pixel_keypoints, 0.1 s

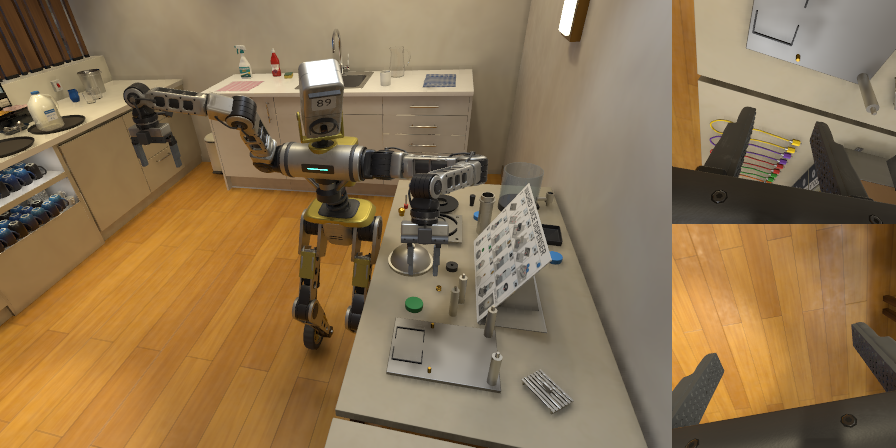R -549 -193 1242, 8 83 55, 97 5 -22, 110. L 216 115 982, 1 98 19, 98 3 -18, 48. Base. Camera 941, -8 -83 -55

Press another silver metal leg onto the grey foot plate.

R313352499 L587497500599568500571566500 B500500559
